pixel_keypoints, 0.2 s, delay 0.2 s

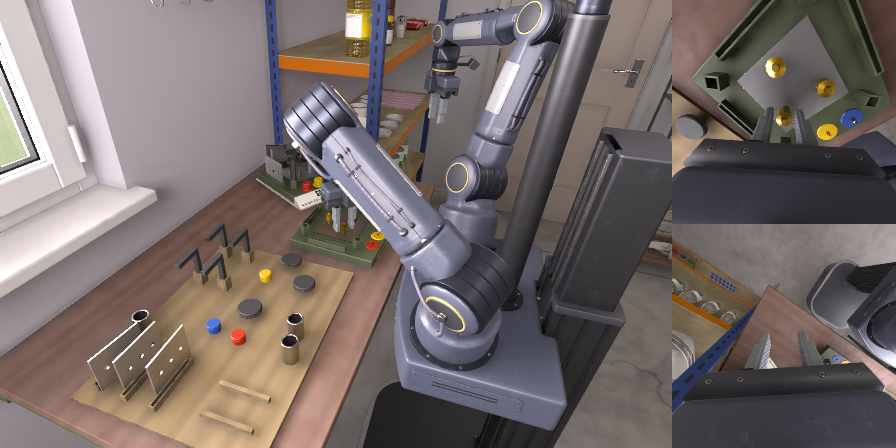R 295 -315 1179, -2 84 54, 29 52 -80, 40. L 20 2 1039, -2 84 55, 92 -20 34, 30. Base. Camera 1482, 2 -84 -54

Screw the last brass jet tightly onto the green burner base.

R605275500 L508438500509493511504508489 B500500500
